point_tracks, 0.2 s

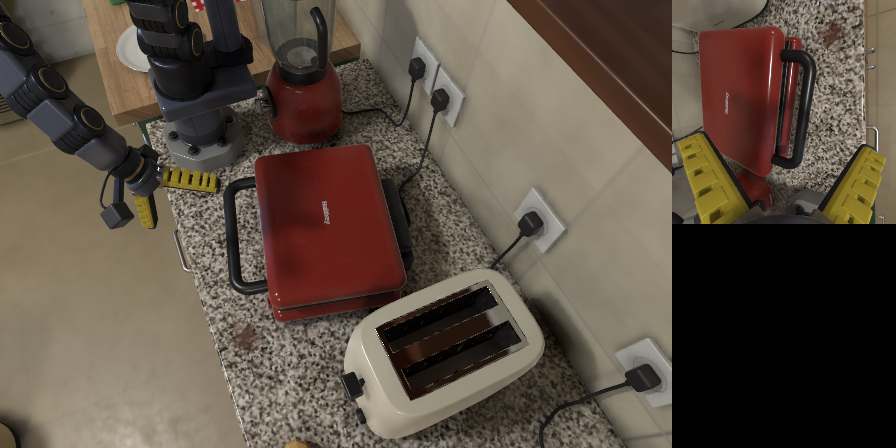R -219 -25 682, 54 51 67, -84 39 38, 88. Camera 818, 2 -49 -87
0: (115.2, 156.0, 0.602)
1: (212.7, 190.6, 0.662)
2: (159.7, 220.3, 0.703)

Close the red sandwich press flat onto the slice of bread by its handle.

done
